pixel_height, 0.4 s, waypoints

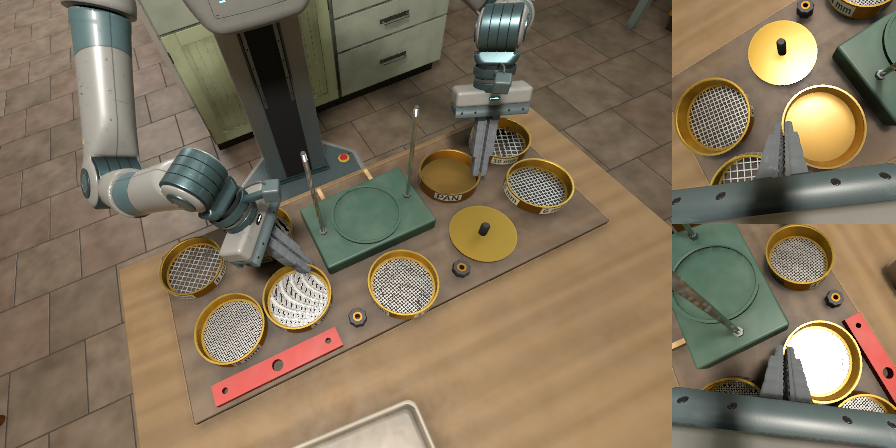R -123 599 290, 42 90 -8, -19 0 -98, 4. L 235 599 491, 0 93 -37, -100 0 1, 4. Base. Camera 644, -9 84 53, 99 10 0

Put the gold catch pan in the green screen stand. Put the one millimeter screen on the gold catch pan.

R302263045500500501496 L479162060500497500496 B500500500
